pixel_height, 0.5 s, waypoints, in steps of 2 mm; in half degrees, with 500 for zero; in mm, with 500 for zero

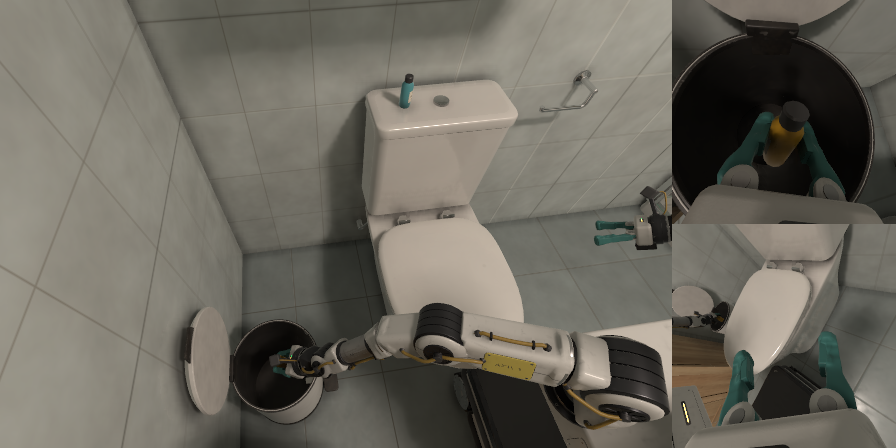R 648 705 466, -75 59 30, 57 35 74, 72. L -157 996 230, -69 71 14, 19 0 98, 22. Camera 1357, 0 82 57, 100 0 0

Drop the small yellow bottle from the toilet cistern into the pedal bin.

R600232326500500500500 L280361181500500500537
